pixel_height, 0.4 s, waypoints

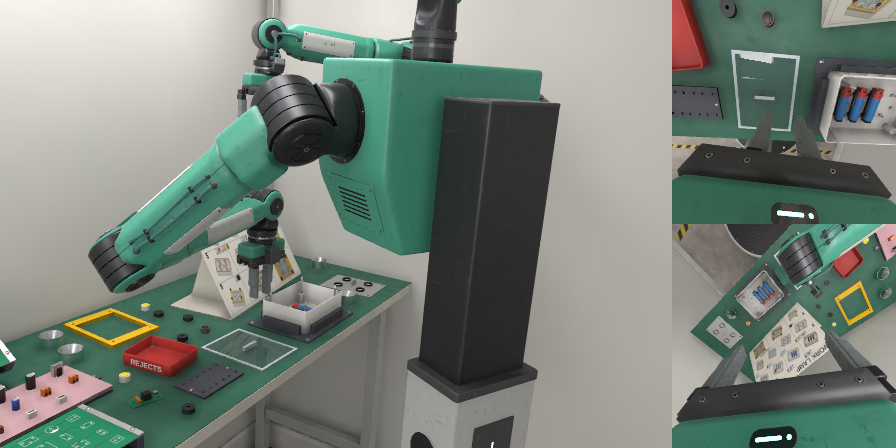R -156 137 1444, 0 100 0, -86 0 -52, 110. L -147 505 1328, 0 100 0, 60 0 80, 30. Base. Camera 635, 1 24 97, 100 -6 0

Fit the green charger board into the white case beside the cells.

R266126498500500500500 L214322098500511500500 B500500500
